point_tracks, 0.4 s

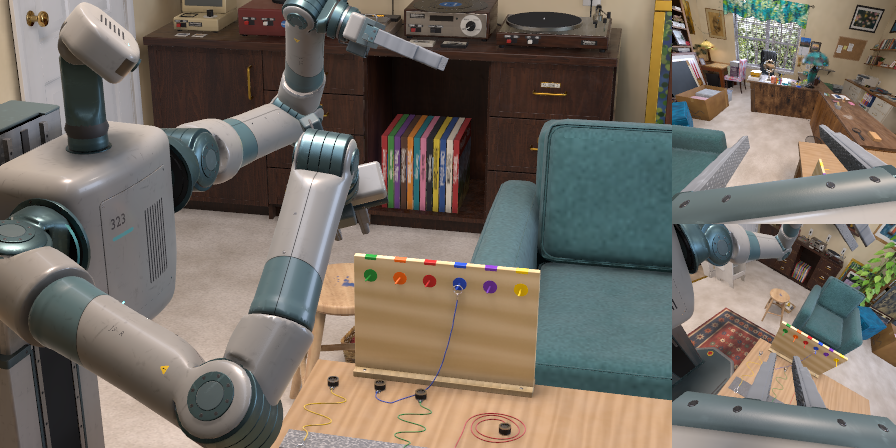R 21 5 1653, 13 33 93, 97 -24 -5, 30. L 180 -290 1996, 91 40 -11, -17 11 -98, 128. Camera 1020, -2 -93 -38
0: (338.8, 197.6, 1.541)
1: (332.9, 230.5, 1.654)
2: (365.5, 222.5, 1.652)
10: (374.5, 34.5, 2.009)
11: (432.3, 59.1, 1.923)
12: (439.3, 61.5, 2.068)

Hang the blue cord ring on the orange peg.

0: (379.7, 214.4, 1.638)
1: (379.8, 255.5, 1.743)
2: (411.1, 250.3, 1.734)
10: (374.4, 34.6, 2.009)
11: (432.2, 59.1, 1.923)
12: (439.3, 61.5, 2.068)
